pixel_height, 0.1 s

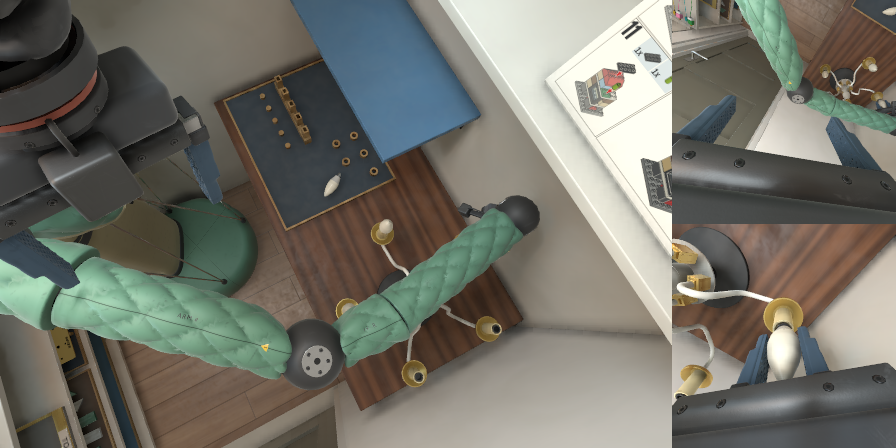R 391 947 198, -1 100 -1, 21 1 98, 34. L -146 283 68, -3 96 -29, 77 20 61, 110. Base. Camera 1215, 2 97 24, 100 -2 0

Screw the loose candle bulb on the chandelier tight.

R475237268499553499495 L139225933
